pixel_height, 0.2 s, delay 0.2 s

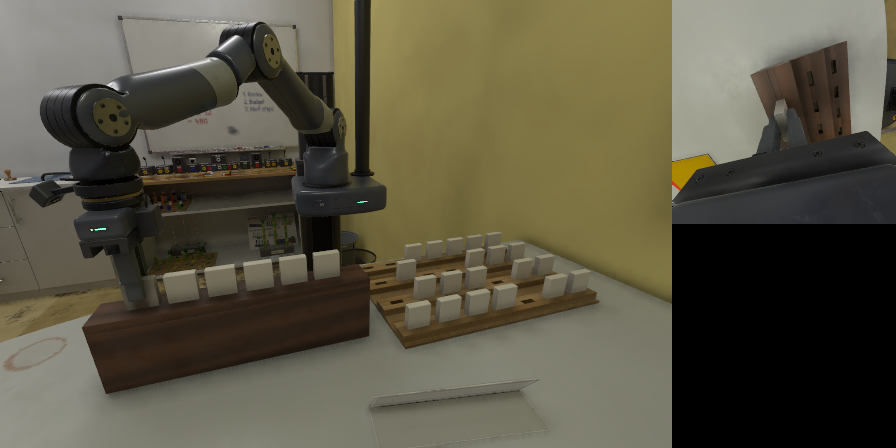R -282 213 367, 0 100 0, -27 0 96, 12. Base. Camera 359, -1 32 95, 100 3 0

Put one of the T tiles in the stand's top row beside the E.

R138287146500500499488 B500500500
